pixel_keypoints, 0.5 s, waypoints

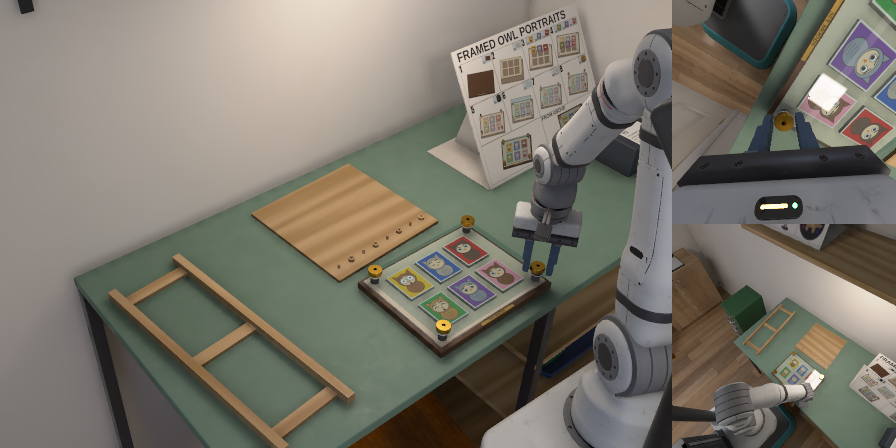R 365 75 1471, 0 78 63, -96 -17 21, 31. Base. Camera 1032, 0 -78 -63

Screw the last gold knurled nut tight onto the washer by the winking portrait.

R711482500709562502691559498 B500500500
